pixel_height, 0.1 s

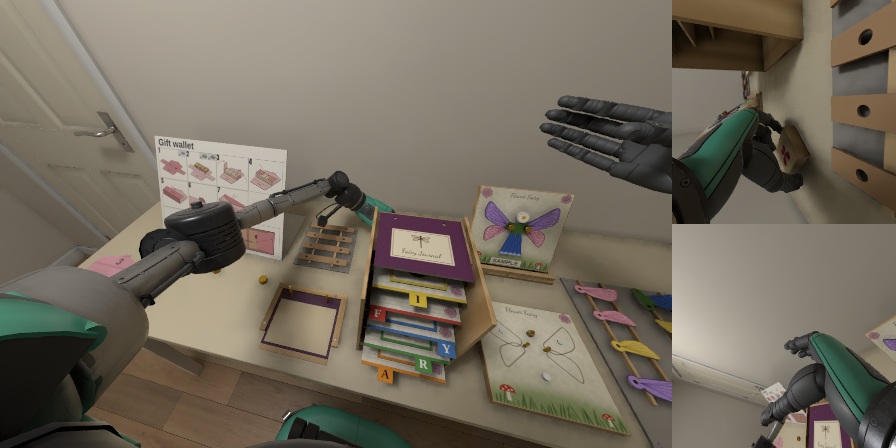R 288 100 266, -95 -17 26, 24 11 96, 96, tips 15 -12 123, 21 106 124, 4 106 125, -13 107 122, -28 104 102. L 137 501 493, 49 75 45, -62 -6 78, 47, tips 15 -4 124, 15 -90 125, 6 -43 74, -10 -40 66, -21 -39 59. Base. Head 17 39. Camera 520, -2 70 71, 100 3 0

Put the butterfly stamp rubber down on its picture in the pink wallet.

L384227017500500500499t500500500i500500500m500500500r500500499l501500499 B500500500
